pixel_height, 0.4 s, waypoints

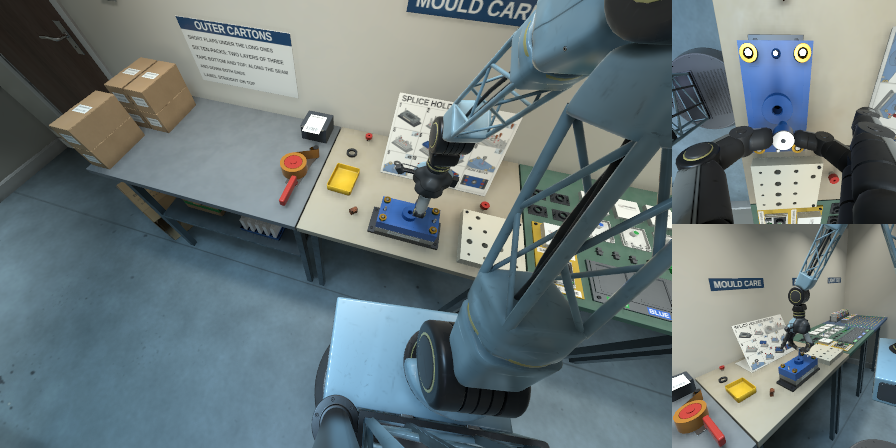R 266 672 482, 2 100 4, 35 -5 93, 22, tips 0 -25 157, 30 101 174, 0 21 160, -30 96 175. Base. Camera 788, 0 86 52, 100 0 0

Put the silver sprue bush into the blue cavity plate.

R412205108499494501486t500507497i500506496m500488495r500500500 B500500500
